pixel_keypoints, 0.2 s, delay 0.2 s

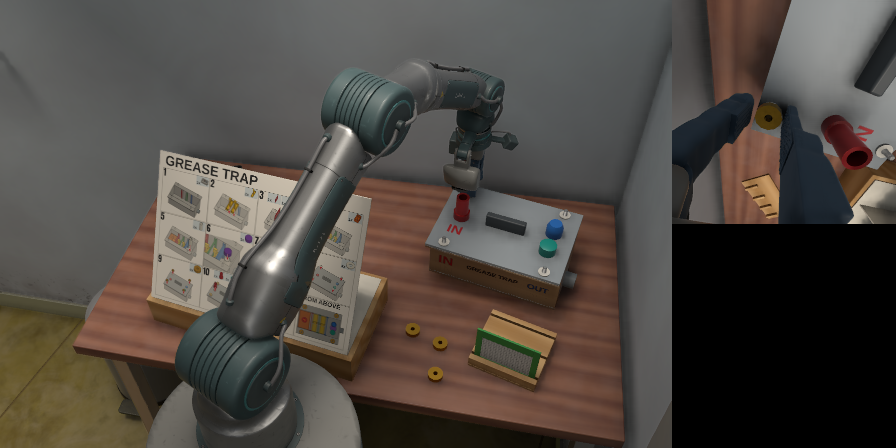R 279 -73 1521, 6 69 72, -37 69 -62, 35. Base. Camera 1197, -6 -69 -72

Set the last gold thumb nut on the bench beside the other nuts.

R629376506637437497613447514
